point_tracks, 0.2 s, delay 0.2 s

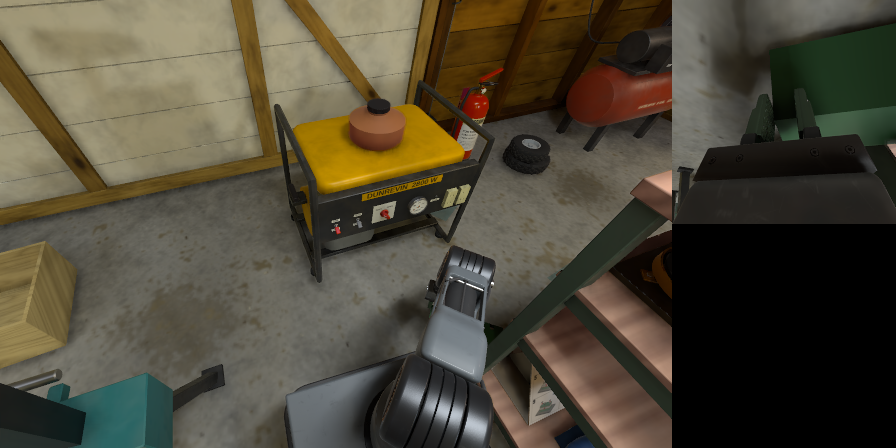R 359 288 1099, 0 67 74, 93 27 -24, 27. Base. Head -16 48. Camera 1127, 0 -67 -74
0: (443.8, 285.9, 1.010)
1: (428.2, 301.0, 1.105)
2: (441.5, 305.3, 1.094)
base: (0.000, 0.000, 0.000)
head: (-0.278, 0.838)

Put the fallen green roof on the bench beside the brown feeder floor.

0: (432.3, 273.1, 1.022)
1: (421.7, 290.4, 1.114)
2: (427.3, 292.1, 1.109)
